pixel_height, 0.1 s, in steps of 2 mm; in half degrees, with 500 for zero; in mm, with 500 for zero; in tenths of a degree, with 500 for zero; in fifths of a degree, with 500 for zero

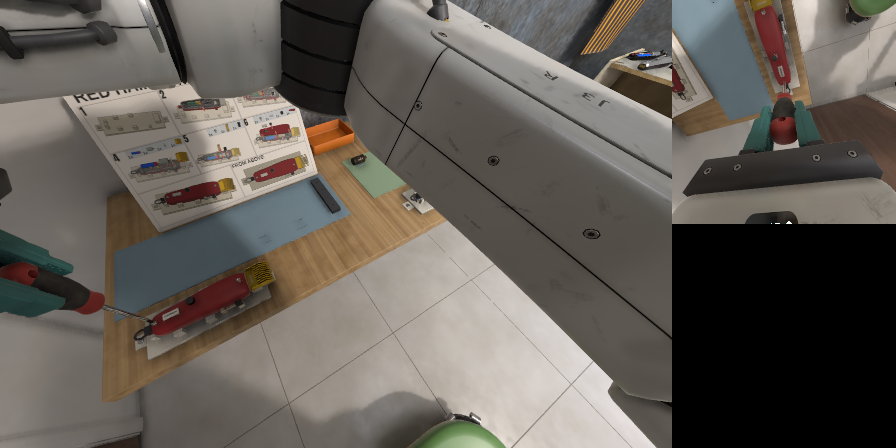R -311 235 86, 3 100 1, 40 0 -92, 31. Base. Head -28 54. Camera 1303, 0 81 58, 100 0 0

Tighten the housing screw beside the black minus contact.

R042287534500442500495 B500500500
